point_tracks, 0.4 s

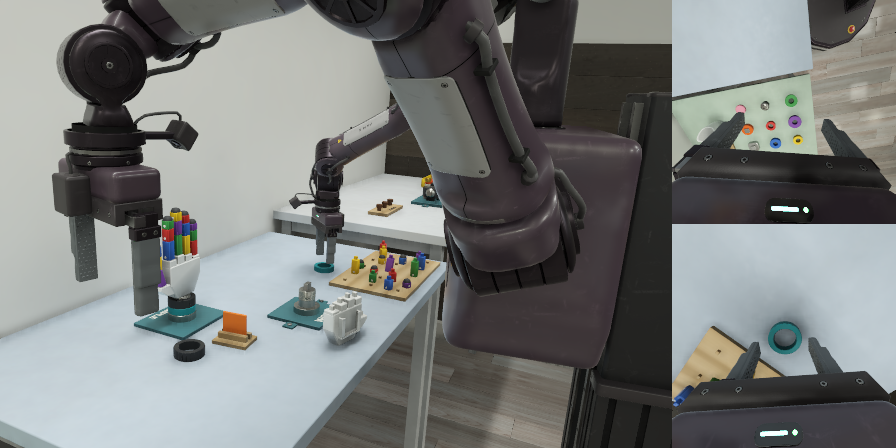R -29 82 1416, -5 97 24, -37 -24 90, 68. L -220 59 527, -5 97 24, 76 19 -63, 110. Base. Camera 466, 5 -97 -24
0: (325.9, 209.8, 1.387)
1: (329.9, 258.6, 1.376)
2: (318.4, 249.0, 1.455)
10: (106.3, 162.6, 0.498)
11: (148.2, 301.6, 0.486)
12: (83.3, 266.7, 0.568)
base: (0.000, 0.000, 0.000)

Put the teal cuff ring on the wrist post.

0: (325.4, 214.2, 1.391)
1: (329.4, 262.9, 1.380)
2: (318.0, 253.2, 1.459)
